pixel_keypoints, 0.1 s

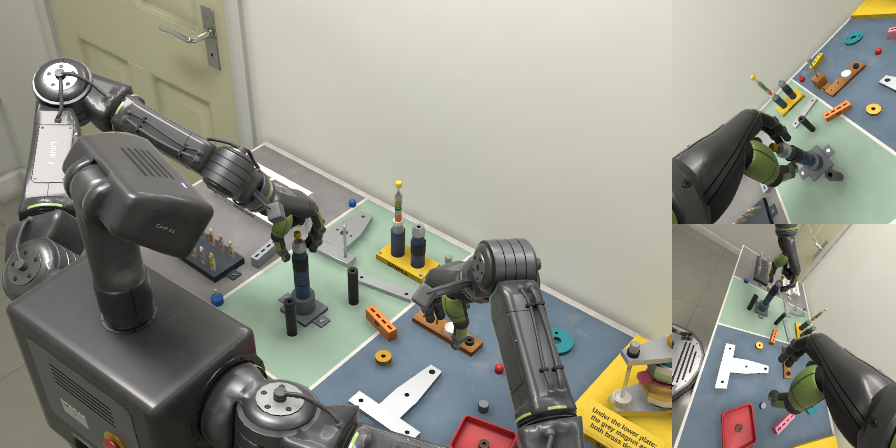R 158 148 1282, 4 78 63, -40 -56 73, 46, tips 15 17 124, 24 77 125, 7 77 126, -10 40 66, -21 39 60. L -64 42 1514, 3 79 62, -81 38 -44, 34, tips 15 -22 124, 24 -71 125, 6 -71 125, -10 -40 66, -22 -39 60. Base. Camera 1926, -3 -78 -62

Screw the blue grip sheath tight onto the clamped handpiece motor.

R612560500619674500597630500t500500500m500500500r500500500l500500501 L458450500454550495471520506t500500500m500500500r500500500l500500500 B500500500
